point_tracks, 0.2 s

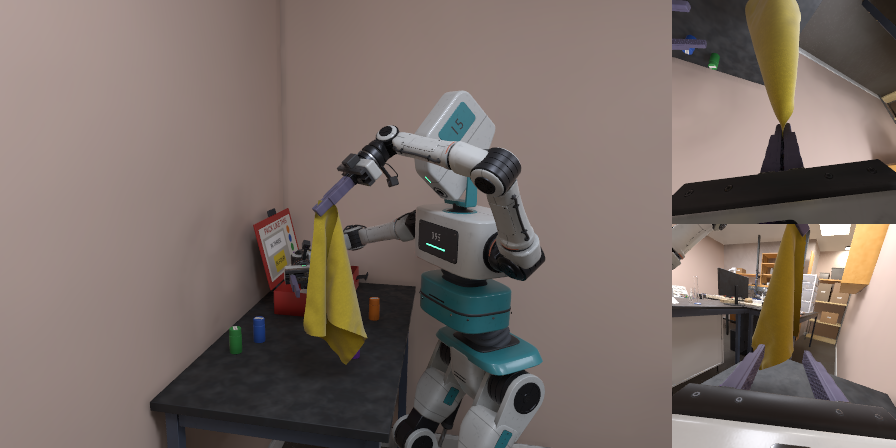R -73 200 1444, 20 27 -94, -98 4 -20, 70. L -40 -35 1197, -69 69 -20, 43 18 -88, 2. Base. Camera 669, 0 -98 -19
0: (304.7, 275.5, 1.557)
1: (325.4, 289.5, 1.453)
2: (295.3, 291.5, 1.435)
10: (352.2, 175.8, 1.221)
11: (320.4, 209.2, 1.187)
12: (316.8, 207.9, 1.207)
base: (0.000, 0.000, 0.000)

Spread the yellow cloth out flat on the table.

10: (352.2, 175.7, 1.221)
11: (320.2, 209.1, 1.188)
12: (316.9, 207.9, 1.206)
